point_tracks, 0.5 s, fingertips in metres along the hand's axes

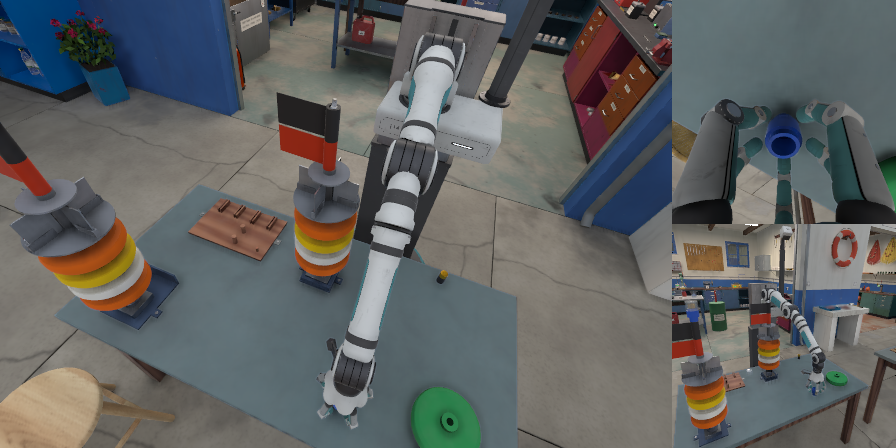R 14 438 783, -8 66 74, 83 45 -32, 58, tips 0 -37 147, 35 -11 147, 22 30 147, -21 30 147, -35 -11 147. Base. Camera 913, 8 -67 -74
0: (345.5, 384.6, 0.694)
1: (327.8, 388.3, 0.796)
2: (353.9, 408.0, 0.771)
3 thumb: (0.000, -0.037, 0.147)
4 index: (0.035, -0.011, 0.147)
5 middle: (0.022, 0.030, 0.147)
6 ring: (-0.021, 0.030, 0.147)
7 little: (-0.035, -0.011, 0.147)
base: (0.000, 0.000, 0.000)

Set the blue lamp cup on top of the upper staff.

0: (345.2, 385.2, 0.696)
1: (330.7, 391.3, 0.795)
2: (350.3, 406.1, 0.776)
3 thumb: (0.000, -0.027, 0.147)
4 index: (0.027, -0.009, 0.147)
5 middle: (0.017, 0.023, 0.147)
6 ring: (-0.017, 0.023, 0.147)
7 little: (-0.027, -0.008, 0.147)
